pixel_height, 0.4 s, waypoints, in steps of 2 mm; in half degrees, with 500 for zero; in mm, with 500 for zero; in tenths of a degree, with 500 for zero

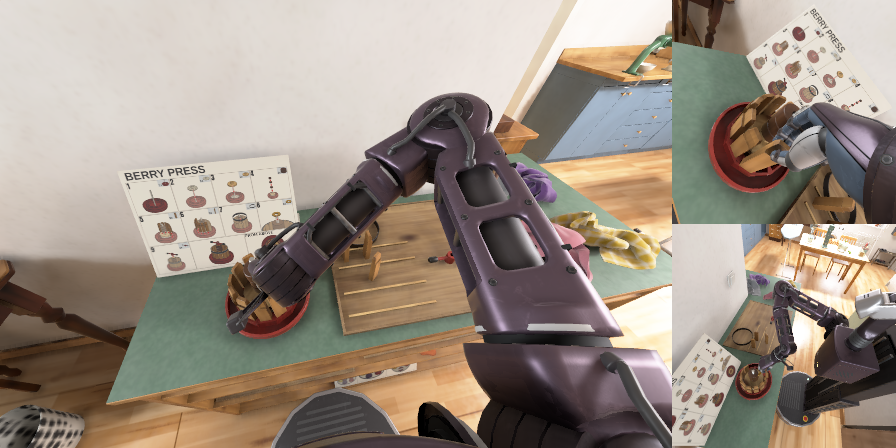R -134 425 211, 0 100 0, -64 0 77, 5, tips 13 30 104, 20 47 105, 5 47 105, -8 34 49, -18 33 44. Base. Camera 1384, 0 74 68, 100 0 0

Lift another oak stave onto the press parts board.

R268286484500500500495t501515495i499493497m500494497r500501499l500501499 B500500500
